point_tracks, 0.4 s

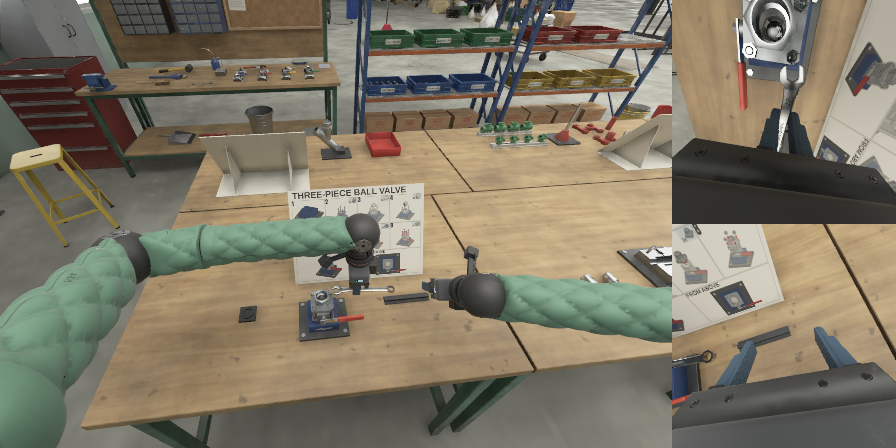R 282 164 750, 0 13 99, 100 0 0, 81. L 55 174 773, 0 74 67, 0 -67 74, 13. Base. Head 0 42. Camera 764, 0 -74 -68
0: (461.4, 289.1, 0.631)
1: (422.3, 284.6, 0.750)
2: (460.5, 284.7, 0.750)
10: (357.5, 257.7, 0.692)
11: (355.0, 281.5, 0.785)
12: (355.6, 291.7, 0.761)
base: (0.000, 0.000, 0.000)
head: (-0.001, 0.733)

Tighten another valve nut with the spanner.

0: (461.3, 289.2, 0.631)
1: (422.2, 284.6, 0.750)
2: (460.4, 284.7, 0.750)
10: (353.9, 258.8, 0.691)
11: (351.9, 284.6, 0.779)
12: (352.1, 290.7, 0.764)
head: (-0.001, 0.732)
